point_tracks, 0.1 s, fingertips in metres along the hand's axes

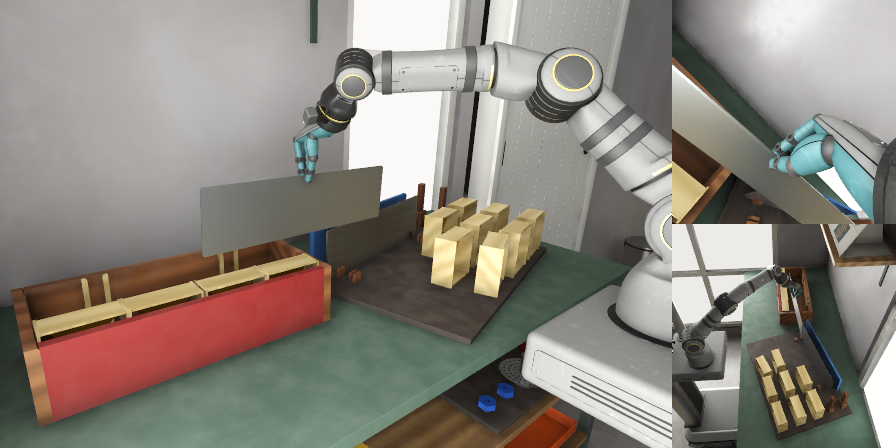R -56 -91 841, -6 94 34, -61 -30 73, 0, tips 13 33 105, 21 42 105, 6 44 105. Base. Camera 428, 2 -95 -30
0: (307.8, 109.7, 0.800)
1: (308.5, 175.9, 0.833)
2: (302.6, 173.6, 0.848)
3 thumb: (0.013, 0.033, 0.105)
4 index: (0.021, 0.042, 0.105)
5 middle: (0.006, 0.044, 0.105)
base: (0.000, 0.000, 0.000)

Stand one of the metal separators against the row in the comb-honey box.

0: (307.9, 109.2, 0.799)
1: (308.6, 175.5, 0.833)
2: (302.7, 173.1, 0.848)
3 thumb: (0.017, 0.052, 0.097)
4 index: (0.019, 0.036, 0.103)
5 middle: (0.005, 0.036, 0.101)
